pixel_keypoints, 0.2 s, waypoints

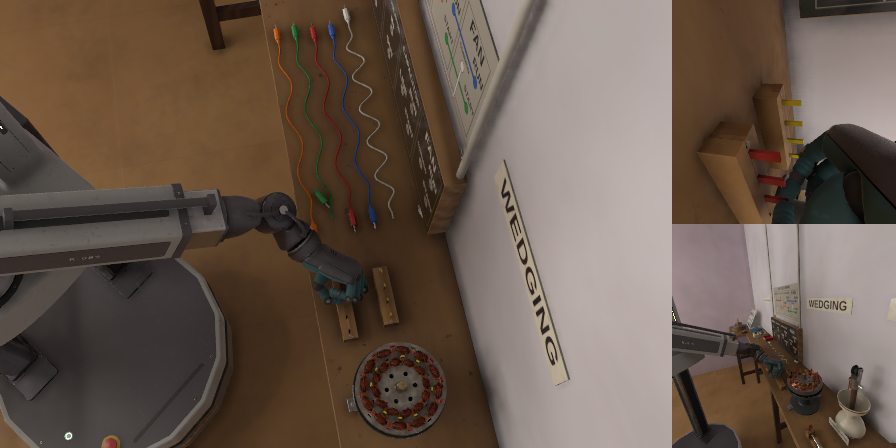R 16 154 1333, 8 93 37, 100 -6 -5, 0, tips 18 39 103, 20 53 102, 6 34 82, -8 30 74, -17 31 65. Base. Camera 1342, 0 -35 -94

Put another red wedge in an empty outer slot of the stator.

R503526478501616479515615479t501503499i500498499m500499495r500499494l501500497 B500500500
